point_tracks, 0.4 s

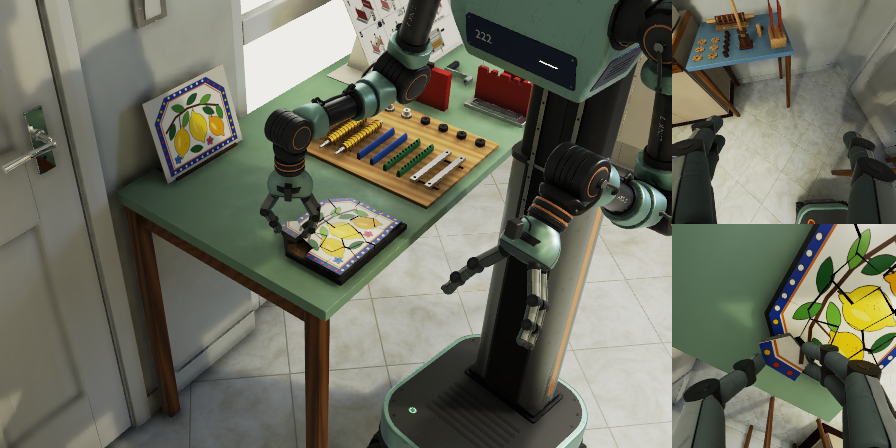R -92 7 1693, -1 78 63, 100 5 -4, 39, tips 0 -28 145, 12 27 146, -12 29 147. L 219 124 1177, -53 85 6, -63 -44 65, 126, tips 0 75 145, 12 -74 147, -12 -74 147. Base. Camera 1130, 2 -78 -63
0: (289.2, 179.1, 1.617)
1: (276.2, 225.6, 1.694)
2: (304.7, 227.0, 1.692)
3: (0.000, -0.028, 0.145)
4: (0.012, 0.027, 0.146)
5: (-0.012, 0.029, 0.147)
10: (532.6, 238.9, 1.171)
11: (450.7, 284.8, 1.225)
12: (526.8, 336.1, 1.130)
13: (0.000, 0.075, 0.145)
14: (0.012, -0.074, 0.147)
15: (-0.012, -0.074, 0.147)
base: (0.000, 0.000, 0.000)

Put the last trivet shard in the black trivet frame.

0: (295.0, 187.4, 1.608)
1: (285.3, 234.2, 1.684)
2: (306.8, 234.6, 1.684)
3: (0.000, -0.017, 0.142)
4: (0.012, 0.019, 0.144)
5: (-0.012, 0.020, 0.144)
10: (532.6, 238.8, 1.171)
11: (450.7, 284.7, 1.225)
12: (526.7, 335.9, 1.130)
